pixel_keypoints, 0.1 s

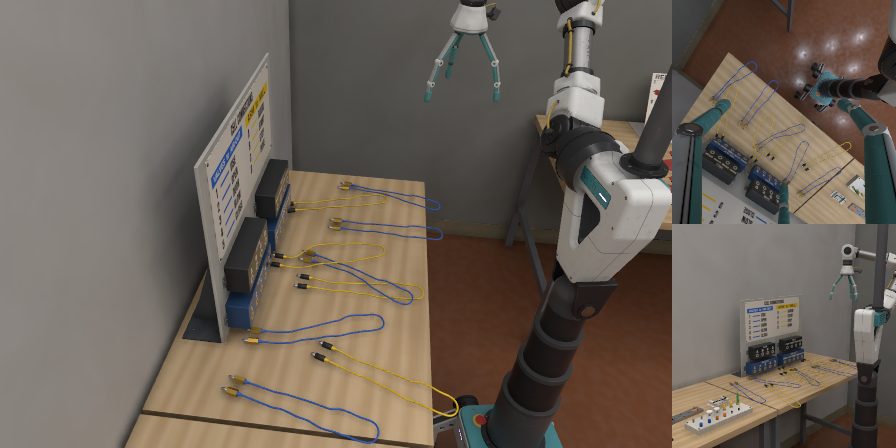R 299 -332 1286, -3 79 61, 6 61 -79, 175, tips 0 -96 200, 83 48 200, -83 48 200. Base. Camera 1052, 3 -79 -61

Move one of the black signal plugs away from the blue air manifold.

R627226504609275503628323503 B487507503
